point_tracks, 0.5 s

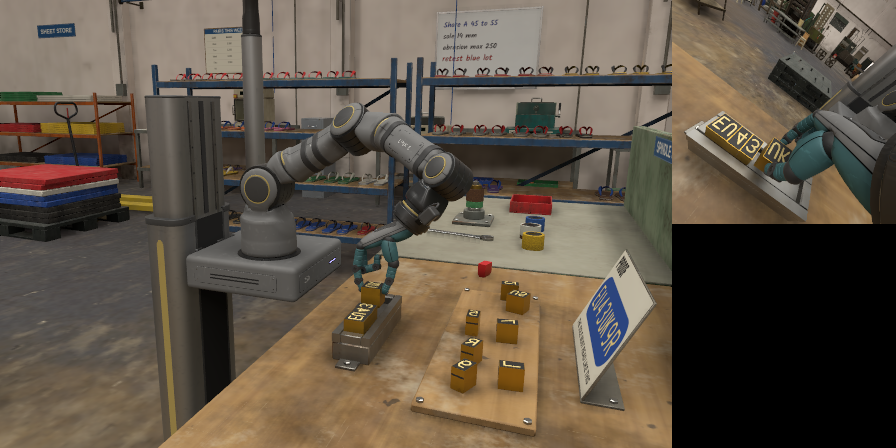R 61 103 888, -8 100 3, -93 -8 35, 16, tips 13 19 105, 13 57 106, 6 38 53. Base. Camera 385, 0 -97 -22
0: (377.5, 212.9, 0.884)
1: (382.2, 286.4, 0.881)
2: (361.4, 283.7, 0.894)
3: (0.013, 0.019, 0.105)
4: (0.013, 0.057, 0.106)
5: (0.006, 0.038, 0.053)
base: (0.000, 0.000, 0.000)

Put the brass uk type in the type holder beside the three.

0: (375.8, 226.7, 0.884)
1: (376.3, 299.5, 0.885)
2: (364.5, 297.9, 0.892)
3: (0.015, 0.040, 0.099)
4: (0.016, 0.037, 0.098)
